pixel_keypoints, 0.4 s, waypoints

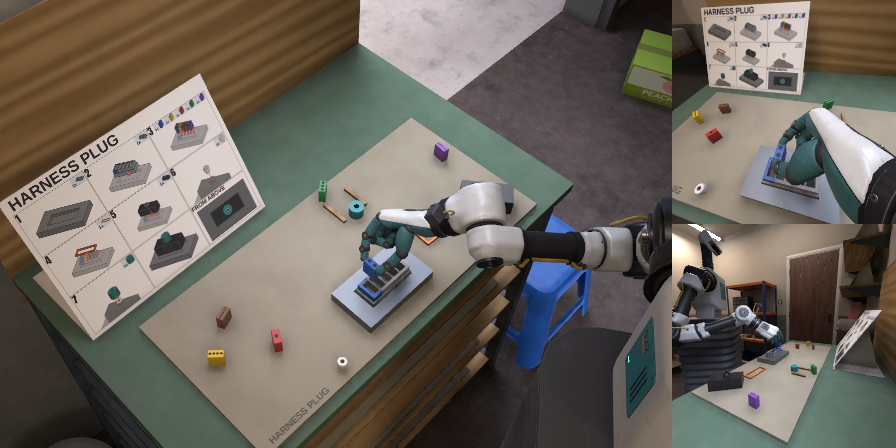R 66 65 1376, -47 80 38, -67 -60 44, 12, tips 15 27 124, 17 65 125, 6 45 62, -10 43 56, -22 42 51. Base. Camera 1247, 1 -60 -80

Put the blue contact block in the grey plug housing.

R569482493540571494531561490t503519494i502482494m500500500r500500500l501500500 B500500500
